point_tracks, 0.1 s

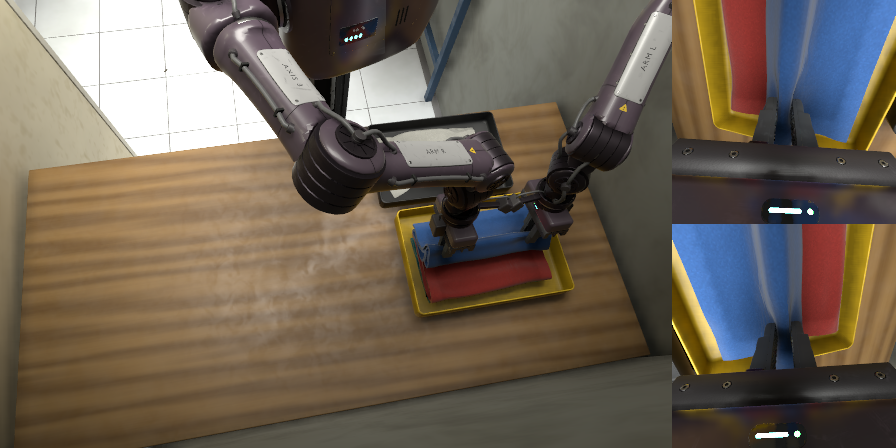R 230 50 963, 2 55 83, 18 82 -55, 15. L 412 21 979, 1 55 83, -18 -82 54, 14. Base. Camera 1012, 3 -33 -94
0: (456.5, 214.1, 0.863)
1: (442.2, 239.7, 0.972)
2: (447.3, 253.7, 0.953)
10: (549.5, 199.2, 0.879)
11: (524.9, 226.1, 0.988)
12: (531.4, 239.3, 0.970)
base: (0.000, 0.000, 0.000)

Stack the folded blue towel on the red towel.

0: (455.7, 218.7, 0.872)
1: (442.6, 246.7, 0.978)
2: (447.1, 258.5, 0.960)
10: (547.6, 204.0, 0.889)
11: (524.8, 233.5, 0.994)
12: (530.7, 244.7, 0.976)
